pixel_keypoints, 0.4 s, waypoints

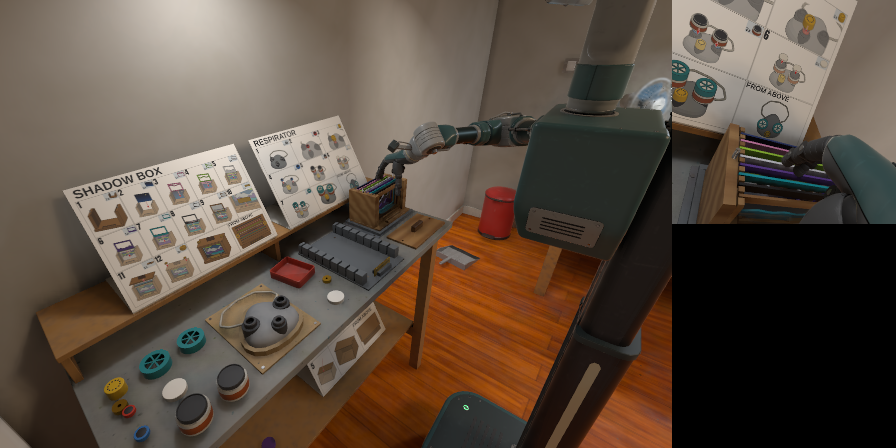R 176 -135 1071, -14 82 56, -41 -56 72, 96, tips 15 -10 124, 24 105 124, 7 104 126, -10 40 66, -21 39 59. Base. Camera 1447, -4 -87 -50

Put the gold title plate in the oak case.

R562409389551477393547446410t500497500i500501500m500501500r500500500l500500500 B500500500
